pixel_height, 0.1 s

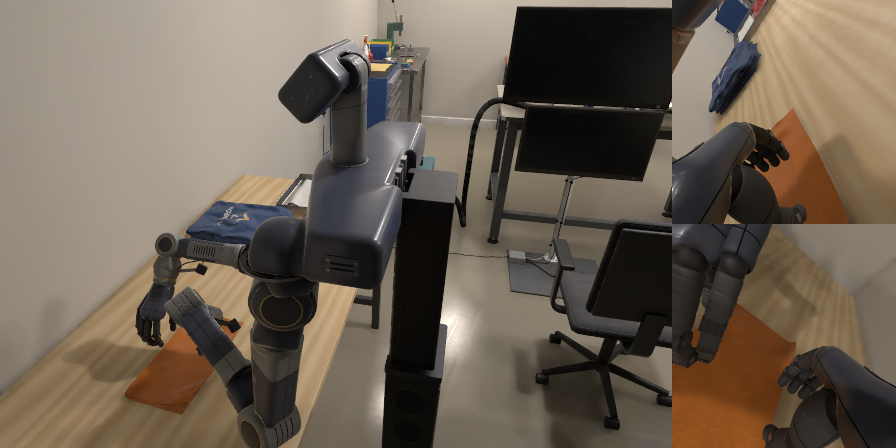R -463 862 957, 0 100 -1, -30 -1 -95, 46, tips 15 16 124, 21 77 125, 4 77 125, -13 77 122, -28 79 110. L -335 839 904, -23 97 4, -21 -1 -98, 54, tips 15 -13 124, 21 -81 125, 4 -82 125, -13 -82 122, -27 -83 109. Base. Camera 927, -1 48 87, 100 1 0

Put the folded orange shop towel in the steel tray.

R165338052500496501500t500500500i500500500m500500500r500500500l501500500 L210340086500504501499t500500500m500500500r500500500l500500500 B500500500
